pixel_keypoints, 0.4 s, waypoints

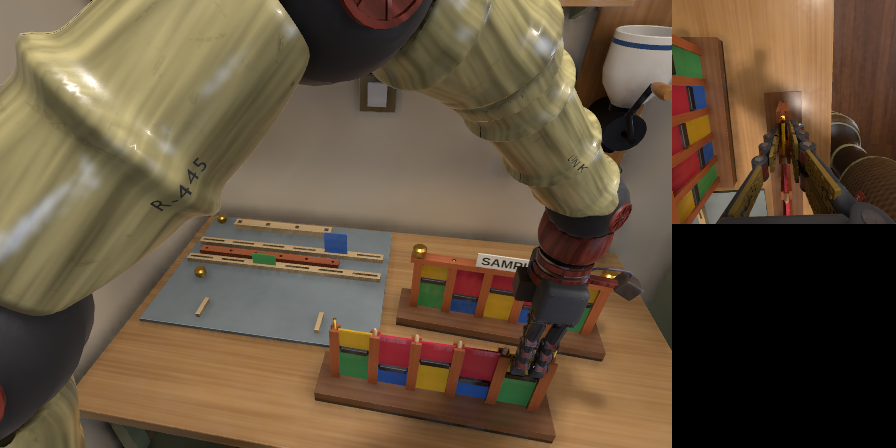R 289 203 625, 2 82 57, -21 56 -80, 16. Base. Camera 1490, -2 -82 -57

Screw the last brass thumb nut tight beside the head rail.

R714546442688627455694661440 B500500500
